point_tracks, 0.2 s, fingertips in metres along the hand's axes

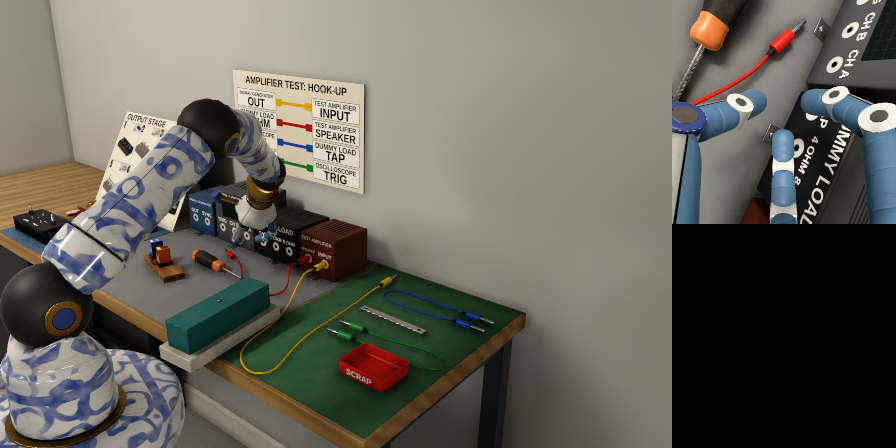R -205 25 1490, -26 52 81, 61 -56 56, 30, tips 0 -23 147, 20 11 146, -20 11 146. Base. Camera 631, -1 -94 -35
0: (256.3, 205.8, 1.393)
1: (240.7, 239.6, 1.476)
2: (255.3, 227.5, 1.504)
3 thumb: (0.000, -0.023, 0.147)
4 index: (0.020, 0.011, 0.146)
5 middle: (-0.020, 0.011, 0.146)
base: (0.000, 0.000, 0.000)

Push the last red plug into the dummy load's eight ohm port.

0: (258.0, 212.6, 1.425)
1: (236.8, 244.4, 1.502)
2: (248.6, 231.5, 1.533)
4 index: (0.020, 0.011, 0.147)
5 middle: (-0.020, 0.011, 0.147)
